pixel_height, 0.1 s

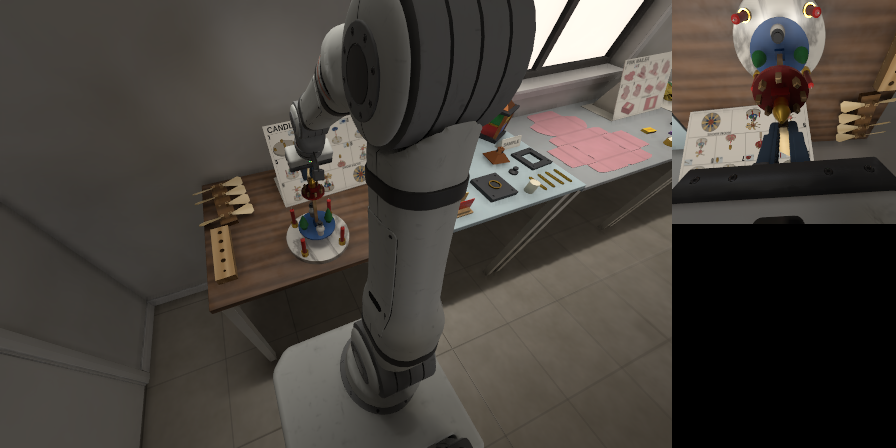R -79 469 563, -12 93 33, -93 1 -37, 11. Base. Camera 728, 0 78 63, 100 0 0

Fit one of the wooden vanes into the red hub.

R308176250500500500495 B500500500
